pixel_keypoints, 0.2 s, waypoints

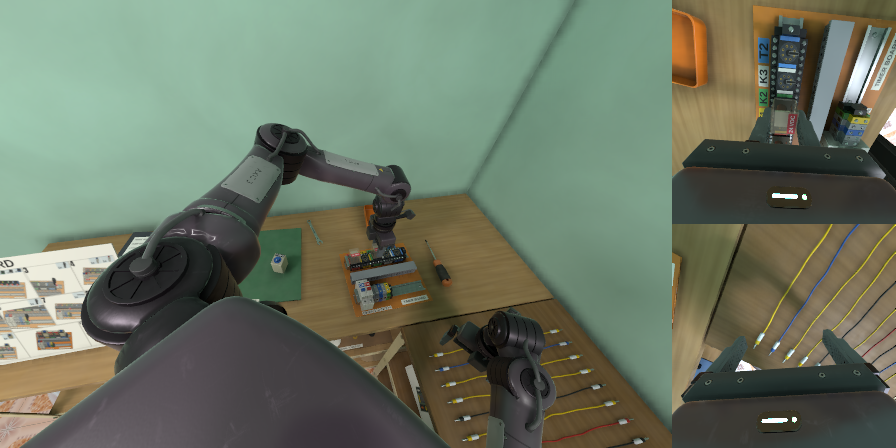R 333 343 572, 0 67 74, 73 51 -46, 110. L 144 85 774, 1 66 75, 21 73 -65, 34. Base. Head 43 48. Camera 715, 0 -67 -75

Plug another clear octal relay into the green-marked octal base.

R652680500 L546501502542539515540532488 B500500500
